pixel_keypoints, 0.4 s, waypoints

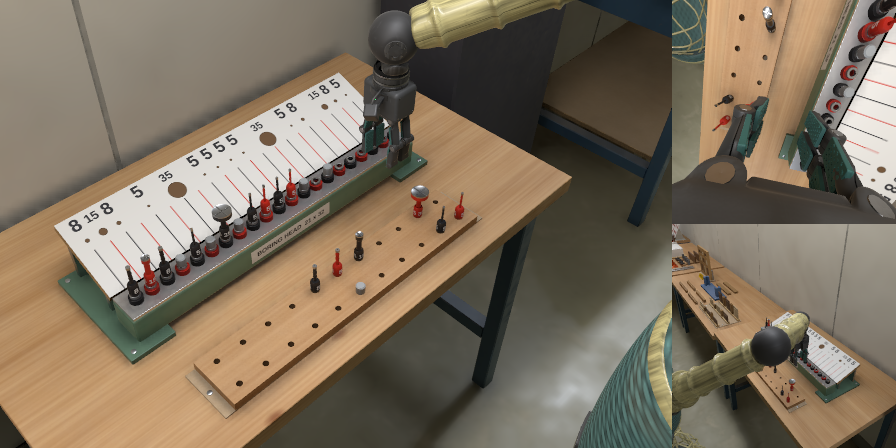R 92 -144 1372, -2 71 70, -70 -51 50, 50. Base. Camera 1043, 0 -71 -70

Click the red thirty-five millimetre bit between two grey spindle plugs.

R587348518596436516567411516 B500500500
